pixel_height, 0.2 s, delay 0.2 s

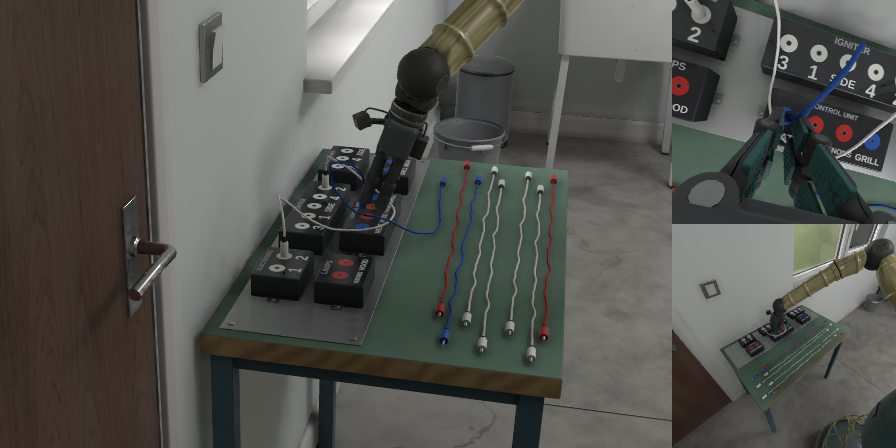R 85 695 1715, -30 95 6, 20 1 98, 12. Camera 802, 1 40 92, 100 -2 0

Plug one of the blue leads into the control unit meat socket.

R375198098501500501488
